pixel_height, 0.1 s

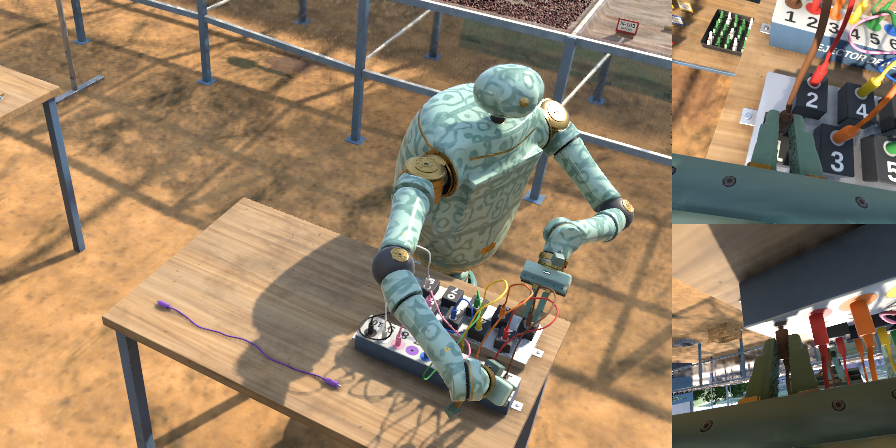R 407 1264 1114, 54 64 55, -71 0 70, 12. L 514 1263 1323, -38 64 -67, -87 1 49, 11. Base. Camera 1341, 2 61 80, 100 -4 0

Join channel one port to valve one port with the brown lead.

R500385065500500501489 L529319065501500500489
